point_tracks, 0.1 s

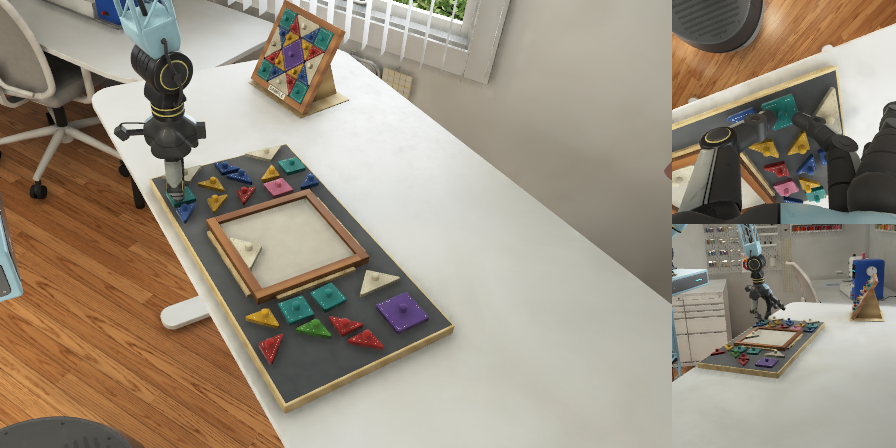R -327 -82 1228, -8 71 70, -15 -71 69, 20, tips 0 -23 175, 30 125 157, 0 21 178, -30 125 157. Base. Camera 822, 8 -75 -65
0: (171.0, 136.6, 1.143)
1: (177.1, 189.8, 1.214)
2: (177.8, 177.0, 1.242)
3: (0.000, -0.023, 0.175)
4: (0.030, 0.125, 0.157)
5: (0.000, 0.021, 0.178)
6: (-0.030, 0.125, 0.157)
base: (0.000, 0.000, 0.000)

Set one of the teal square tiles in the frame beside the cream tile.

0: (170.9, 137.7, 1.145)
1: (177.1, 190.8, 1.215)
2: (177.8, 178.0, 1.243)
4: (0.030, 0.124, 0.157)
6: (-0.030, 0.124, 0.157)
